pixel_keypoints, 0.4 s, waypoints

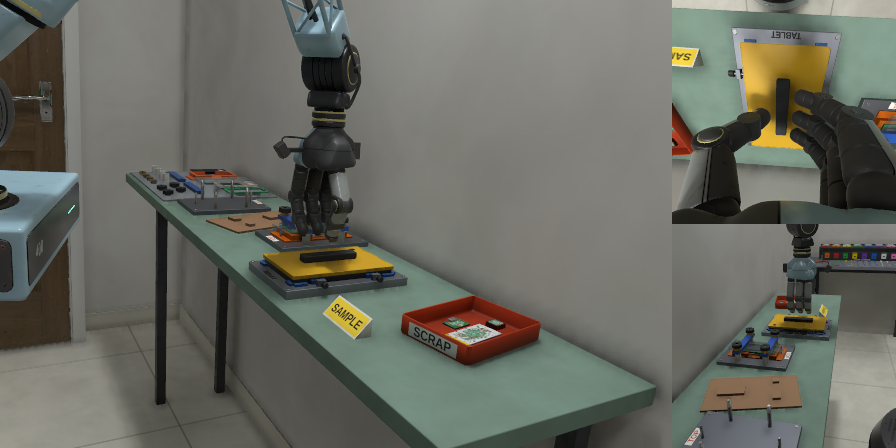R -23 3 1095, -5 98 20, -49 -20 85, 28, tips 0 -31 175, 30 21 177, 0 21 177, -30 21 177. Camera 360, 8 -97 -23

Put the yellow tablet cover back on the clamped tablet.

R477352472485461455463449489t500480501i500523501m500523501r500523501
